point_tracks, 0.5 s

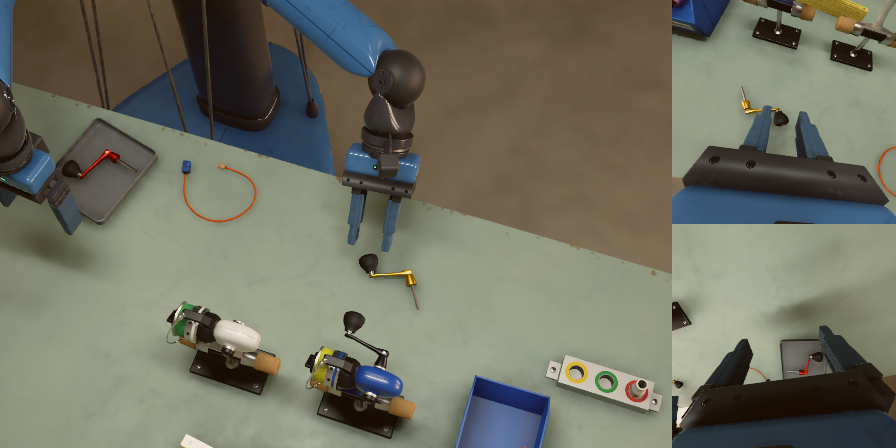R -395 -22 1367, 7 51 86, -89 -36 28, 94. L 48 18 1410, -14 93 35, -97 -20 13, 36. Camera 1343, -4 -43 -90
0: (8.2, 155.6, 1.264)
1: (73.8, 222.0, 1.351)
2: (4.6, 191.8, 1.383)
10: (383.3, 153.1, 1.368)
11: (349.8, 232.0, 1.413)
12: (389.5, 240.1, 1.406)

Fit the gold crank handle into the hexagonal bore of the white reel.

0: (8.2, 155.6, 1.264)
1: (73.9, 222.0, 1.351)
2: (4.7, 191.8, 1.383)
10: (382.1, 173.0, 1.393)
11: (349.2, 249.9, 1.439)
12: (388.2, 258.0, 1.431)
